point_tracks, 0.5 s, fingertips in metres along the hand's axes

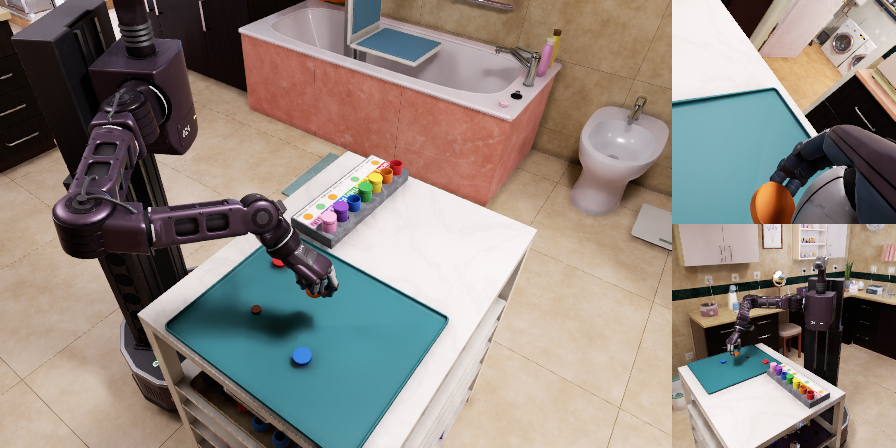R -40 123 946, -1 74 67, 96 19 -19, 30, tips 13 16 104, 20 59 105, 5 59 105, -8 33 51, -18 33 46. Base. Camera 823, 1 -74 -67
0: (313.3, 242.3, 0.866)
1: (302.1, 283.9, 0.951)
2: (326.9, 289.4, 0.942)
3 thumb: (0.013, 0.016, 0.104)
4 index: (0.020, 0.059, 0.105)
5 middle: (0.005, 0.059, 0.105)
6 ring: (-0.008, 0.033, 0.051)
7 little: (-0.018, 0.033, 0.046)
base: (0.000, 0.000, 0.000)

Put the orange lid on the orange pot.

0: (341.4, 195.3, 0.950)
1: (332.0, 238.4, 1.033)
2: (348.5, 241.0, 1.028)
3 thumb: (0.014, 0.030, 0.101)
4 index: (0.019, 0.051, 0.103)
5 middle: (0.005, 0.053, 0.103)
6 ring: (-0.008, 0.033, 0.049)
7 little: (-0.018, 0.034, 0.044)
